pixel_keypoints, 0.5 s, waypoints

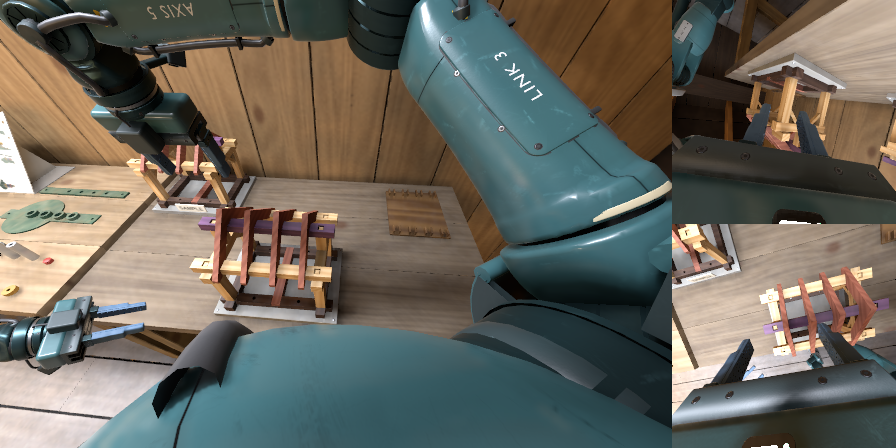R -242 -97 386, 3 45 89, 100 5 -6, 91. L -420 198 476, 83 -2 56, -42 -67 61, 38. Base. Head -25 48. Camera 618, 0 -67 -74

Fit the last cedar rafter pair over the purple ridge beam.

R303318502324413503396417500 L216662500 B500500500 E500500
